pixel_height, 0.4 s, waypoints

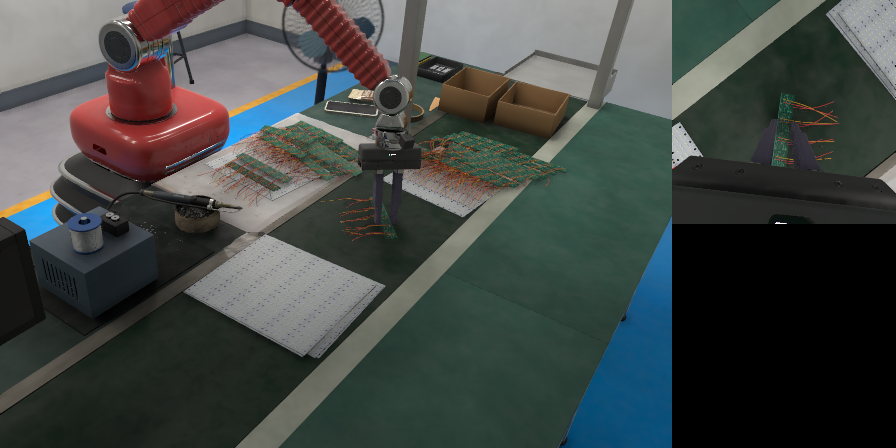R 162 777 1218, 3 98 -22, -99 0 -15, 25. Camera 789, 4 55 84, 100 -7 0

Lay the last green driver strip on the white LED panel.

R385205043500500500495
